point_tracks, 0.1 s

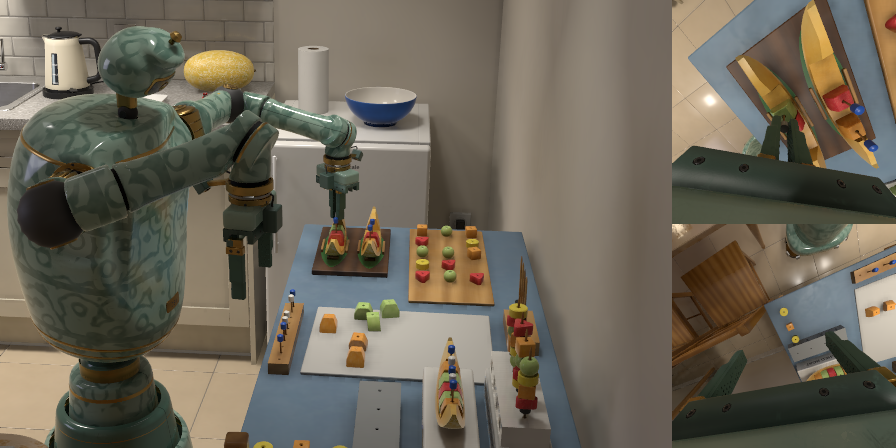R -127 77 1416, 0 93 36, 25 -35 90, 110. L 3 -25 2322, 0 93 37, 65 28 -70, 11. Base. Camera 1721, 1 -93 -37
0: (249.3, 199.2, 1.372)
1: (236.6, 291.4, 1.357)
2: (265.2, 257.0, 1.475)
10: (336.5, 167.1, 2.277)
11: (340.4, 214.6, 2.311)
12: (332.3, 211.2, 2.333)
base: (0.000, 0.000, 0.000)

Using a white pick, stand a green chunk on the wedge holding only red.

0: (249.2, 199.3, 1.372)
1: (236.5, 291.5, 1.357)
2: (265.2, 257.1, 1.474)
10: (336.2, 168.1, 2.278)
11: (342.1, 216.4, 2.307)
12: (330.1, 211.3, 2.339)
